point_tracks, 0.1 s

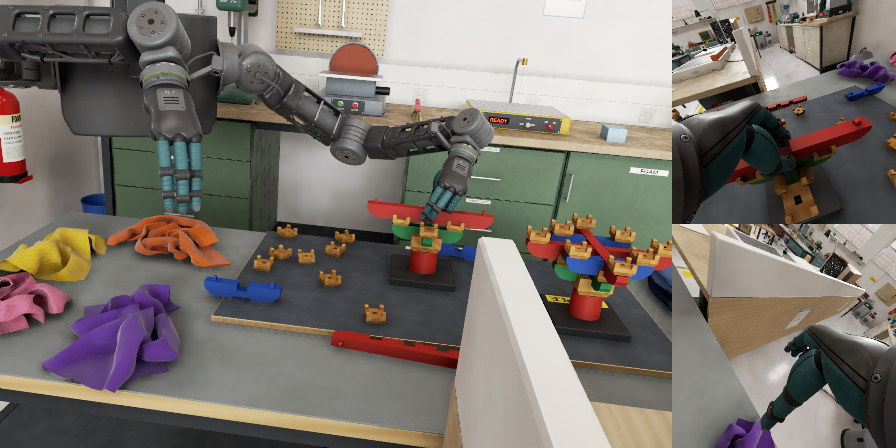R -209 -47 806, -7 94 34, 37 34 -86, 96, tips 15 -12 123, 21 106 124, 4 106 125, -13 107 122. L 200 -20 1260, -42 85 31, 9 -30 95, 13, tips 17 -31 124, 25 -59 126, 11 -60 124, -10 -43 57. Base. Camera 549, 7 -94 -34
0: (181.8, 101.2, 0.765)
1: (177.4, 177.5, 0.856)
2: (190.0, 202.0, 0.755)
3: (0.015, -0.012, 0.123)
4: (0.021, 0.106, 0.124)
5: (0.004, 0.106, 0.125)
6: (-0.013, 0.107, 0.122)
10: (454.7, 164.8, 1.223)
11: (427.1, 211.7, 1.276)
12: (428.0, 216.1, 1.244)
13: (0.017, -0.031, 0.124)
14: (0.025, -0.059, 0.126)
15: (0.011, -0.060, 0.124)
16: (-0.010, -0.043, 0.057)
base: (0.000, 0.000, 0.000)

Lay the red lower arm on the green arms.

0: (181.3, 101.4, 0.765)
1: (176.9, 177.7, 0.856)
2: (189.4, 202.2, 0.756)
10: (453.4, 168.4, 1.226)
11: (426.0, 215.7, 1.274)
12: (426.5, 218.6, 1.254)
13: (0.020, -0.067, 0.108)
14: (0.020, -0.040, 0.118)
15: (0.006, -0.043, 0.116)
16: (-0.010, -0.043, 0.056)
